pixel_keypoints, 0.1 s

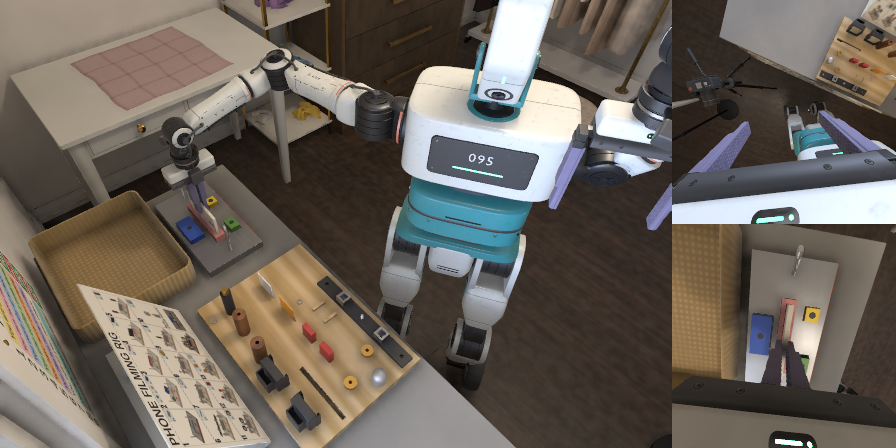R -381 -49 1335, 1 66 75, 77 -48 42, 8. L 403 -23 709, 1 67 75, -95 -23 22, 128. Base. Camera 1052, -1 -67 -75

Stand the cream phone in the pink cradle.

R356428502363476504369471501 L802381500
